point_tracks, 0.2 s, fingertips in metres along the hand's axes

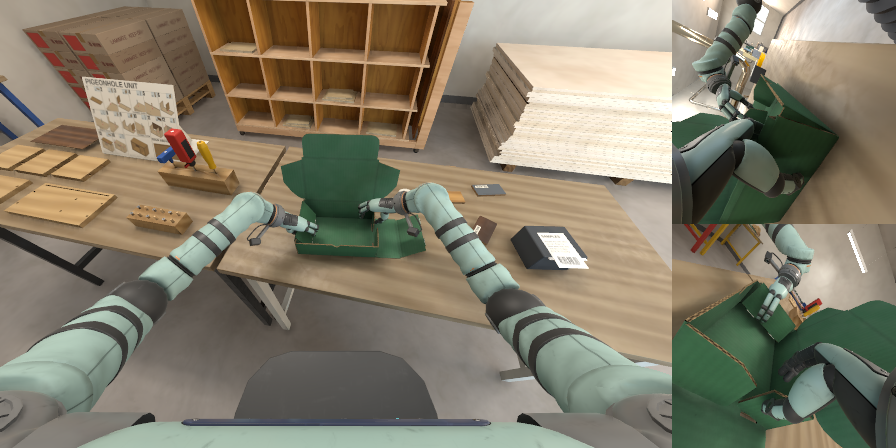R 108 -18 707, -18 42 89, -92 -40 0, 37, tips 13 16 105, 17 66 105, 5 65 105. L -102 29 714, 11 35 93, -99 2 11, 35, tips 13 -20 104, 17 -69 105, 4 -67 105. Base. Head 0 49. Camera 608, 0 -62 -78
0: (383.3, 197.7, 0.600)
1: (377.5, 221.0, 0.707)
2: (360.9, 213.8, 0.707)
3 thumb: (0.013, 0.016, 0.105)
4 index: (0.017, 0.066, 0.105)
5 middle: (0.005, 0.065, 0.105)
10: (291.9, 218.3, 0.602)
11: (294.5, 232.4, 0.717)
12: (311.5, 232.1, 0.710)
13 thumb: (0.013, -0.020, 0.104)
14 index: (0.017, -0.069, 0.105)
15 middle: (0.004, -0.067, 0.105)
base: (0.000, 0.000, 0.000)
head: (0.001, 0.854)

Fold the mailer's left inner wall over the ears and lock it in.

0: (386.4, 192.6, 0.585)
1: (380.6, 218.6, 0.690)
2: (360.6, 209.9, 0.689)
3 thumb: (0.012, 0.011, 0.104)
4 index: (0.018, 0.068, 0.105)
5 middle: (0.004, 0.068, 0.105)
10: (292.0, 218.3, 0.602)
11: (297.1, 232.4, 0.716)
12: (309.1, 232.1, 0.711)
13 thumb: (0.014, -0.034, 0.101)
14 index: (0.017, -0.058, 0.104)
15 middle: (0.004, -0.062, 0.104)
